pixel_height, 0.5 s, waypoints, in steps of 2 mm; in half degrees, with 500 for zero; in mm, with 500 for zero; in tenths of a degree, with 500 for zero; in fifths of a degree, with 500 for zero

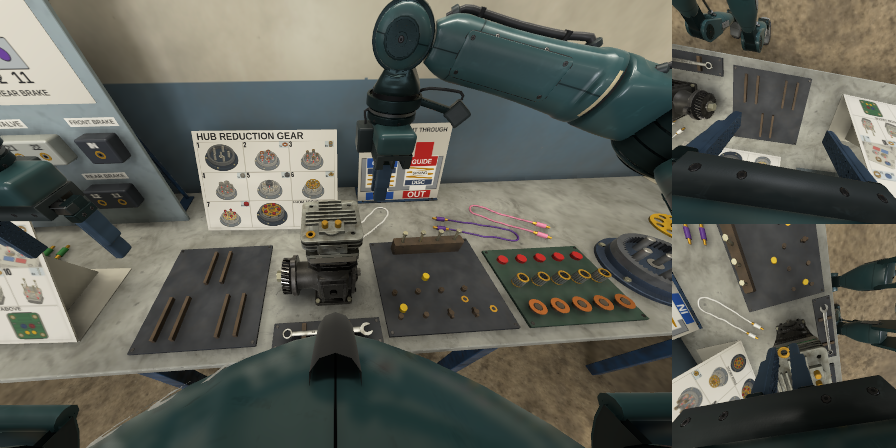R 75 240 319, 0 100 -1, 3 -1 -100, 16. L -357 242 190, 0 100 0, -100 0 0, 110. Base. Head 0 46. Camera 1321, 0 72 70, 100 0 0

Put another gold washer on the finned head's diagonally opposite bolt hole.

R348192528501496500497 L074247540500500500500 B500500500 E499499
